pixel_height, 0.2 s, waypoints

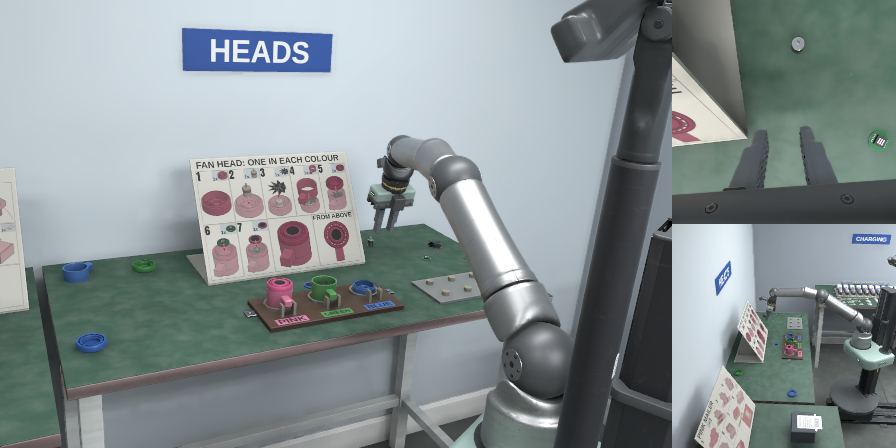R 159 552 1620, -11 97 23, 90 0 43, 28. Base. Camera 644, 2 32 95, 100 -6 0

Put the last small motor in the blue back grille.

R382223090503501501500 B500500500
